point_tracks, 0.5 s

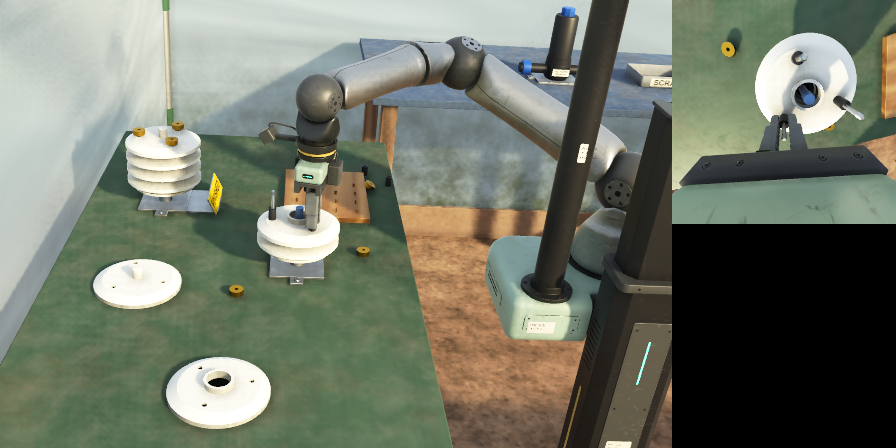R -41 -9 1397, -6 88 47, 21 -45 87, 12. Base. Camera 774, 6 -88 -47
0: (315.1, 155.1, 1.340)
1: (309.7, 222.0, 1.383)
2: (313.9, 213.8, 1.411)
base: (0.000, 0.000, 0.000)

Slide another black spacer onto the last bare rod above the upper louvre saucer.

0: (314.9, 157.2, 1.342)
1: (308.6, 225.8, 1.379)
2: (314.6, 214.0, 1.419)
